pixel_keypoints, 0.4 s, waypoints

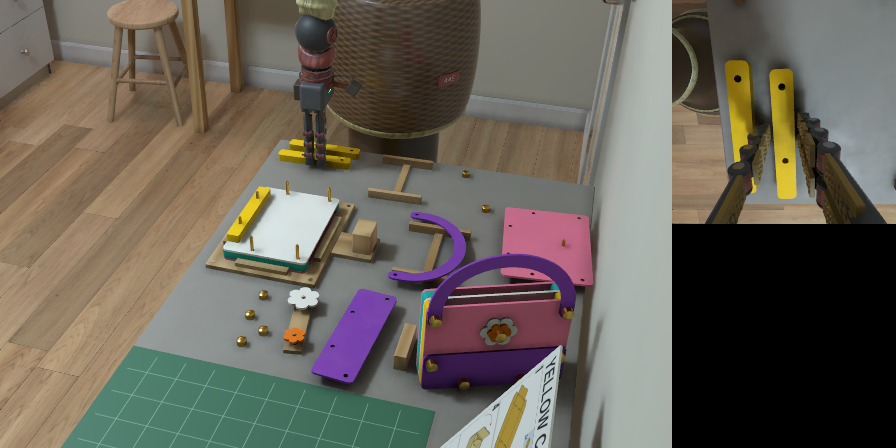R -38 -156 1877, 1 82 58, -25 56 -79, 32. Base. Camera 973, 0 -82 -57

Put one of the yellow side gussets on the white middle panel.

R481319500485385498480399502 B500500500
